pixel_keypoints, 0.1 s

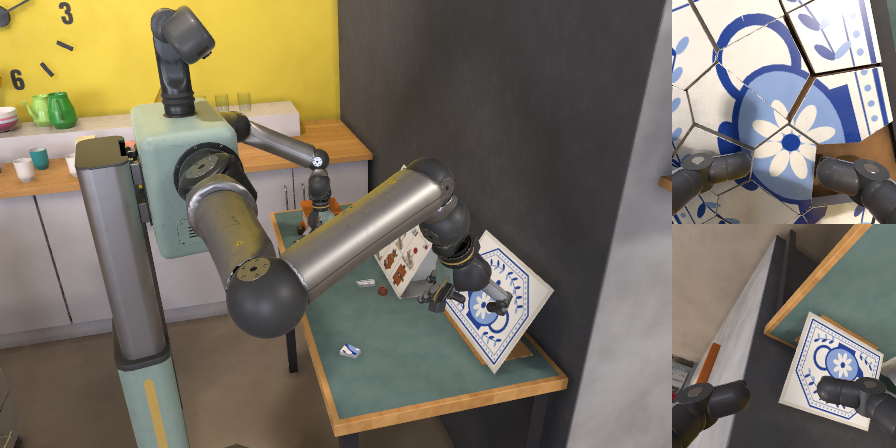R 254 147 967, 38 65 65, -77 -16 62, 41, tips 0 -30 130, 23 100 132, 0 28 131, -23 102 129. L -42 88 1836, 5 94 35, -99 0 14, 40, tips 0 30 129, 23 -103 129, 0 -28 131, -23 -100 132. Base. Camera 903, -3 -90 -44

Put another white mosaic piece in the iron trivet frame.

R623560500653625502624613498t500500500i500503497m500500500r500500500 L485487500477537500496537500t500501500i500500500m500500500r500498498 B500500500
